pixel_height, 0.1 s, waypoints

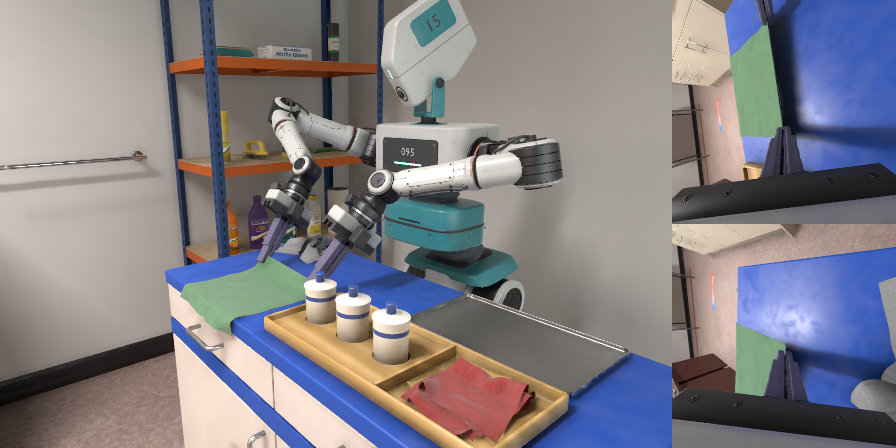R -185 375 1168, -41 80 -44, 64 60 48, 2. L -54 374 990, -61 78 -16, 65 60 47, 2. Base. Camera 404, 0 24 97, 100 1 0

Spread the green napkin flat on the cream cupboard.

R277256026499501503498 L329282021498499501498 B501500500
